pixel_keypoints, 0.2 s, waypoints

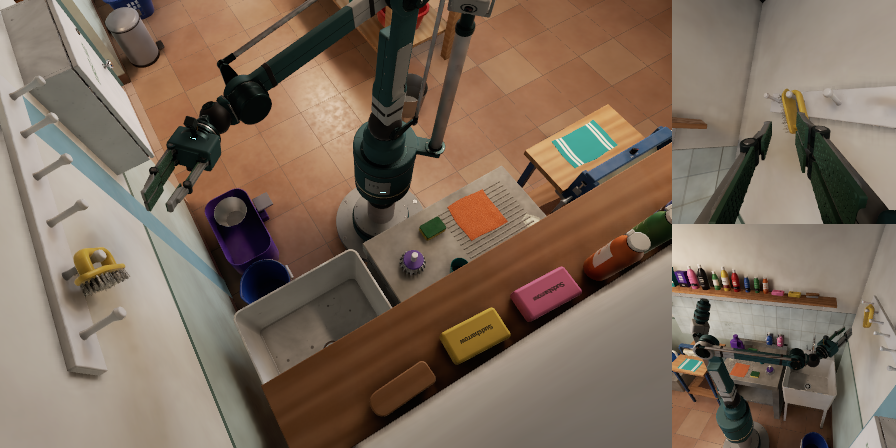R -389 -58 948, -22 75 -63, -97 -25 3, 41. Camera 1654, -7 -40 -91

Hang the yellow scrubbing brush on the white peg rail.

R350407500340465500315455500
